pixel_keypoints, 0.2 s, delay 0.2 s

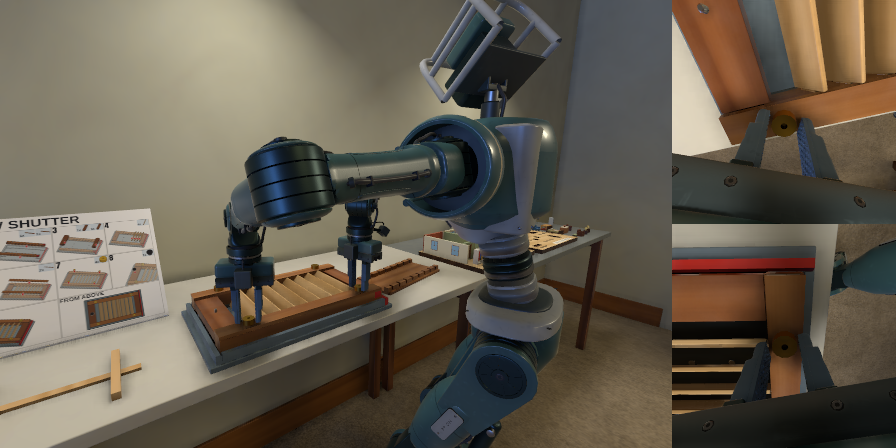R 59 157 820, -1 98 19, 74 13 -65, 30. L -182 191 649, 0 98 19, 99 -2 14, 30. Base. Camera 388, 0 -98 -19

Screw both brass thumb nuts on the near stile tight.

R522521500519585491524589509 L409553500416636492408634508
